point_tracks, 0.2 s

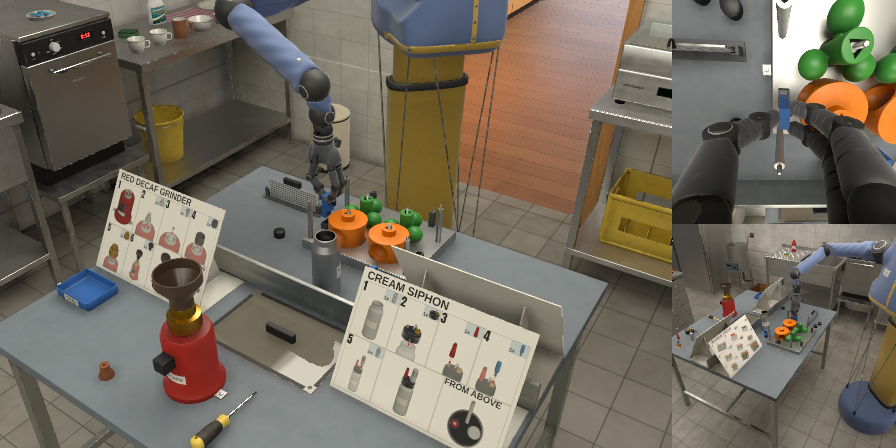R -31 -93 2071, 4 84 53, 80 29 -52, 8, tips 0 -15 176, 15 15 178, -15 15 178. Base. Camera 1192, -1 -84 -54
0: (323.3, 157.7, 2.007)
1: (321.5, 191.4, 2.078)
2: (328.7, 193.9, 2.064)
3: (0.000, -0.015, 0.176)
4: (0.015, 0.015, 0.178)
5: (-0.015, 0.015, 0.178)
base: (0.000, 0.000, 0.000)

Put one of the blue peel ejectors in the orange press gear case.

0: (323.1, 160.2, 2.012)
1: (322.7, 194.2, 2.081)
2: (327.8, 195.9, 2.071)
3: (0.000, 0.005, 0.166)
4: (0.015, -0.002, 0.171)
5: (-0.015, -0.001, 0.171)
